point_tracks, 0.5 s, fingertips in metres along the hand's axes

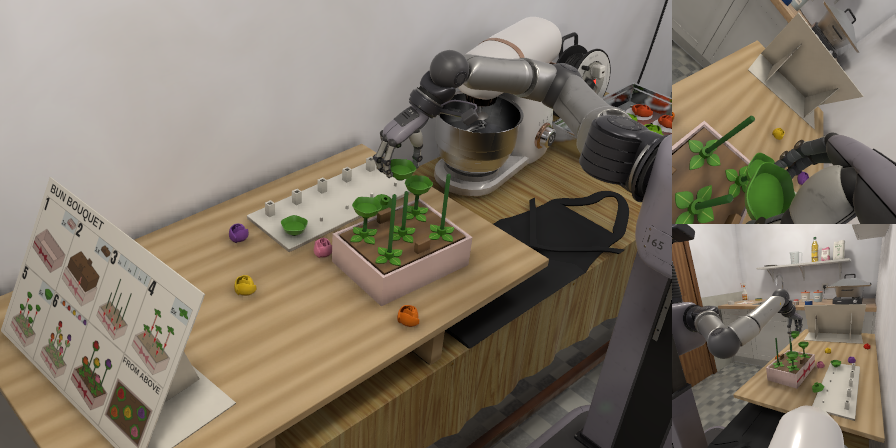R 118 -105 1541, -2 80 60, -90 25 -36, 46, tips 13 4 105, 20 63 105, 5 63 105, -9 36 47. Base. Camera 1167, 2 -80 -59
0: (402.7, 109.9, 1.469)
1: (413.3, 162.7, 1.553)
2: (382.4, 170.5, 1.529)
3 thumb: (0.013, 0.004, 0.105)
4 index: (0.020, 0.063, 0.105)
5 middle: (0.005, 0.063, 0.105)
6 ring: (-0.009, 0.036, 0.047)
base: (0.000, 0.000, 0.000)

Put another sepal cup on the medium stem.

0: (409.9, 107.7, 1.456)
1: (417.0, 161.9, 1.538)
2: (393.3, 168.7, 1.517)
3 thumb: (0.013, 0.011, 0.105)
4 index: (0.019, 0.060, 0.105)
5 middle: (0.005, 0.060, 0.104)
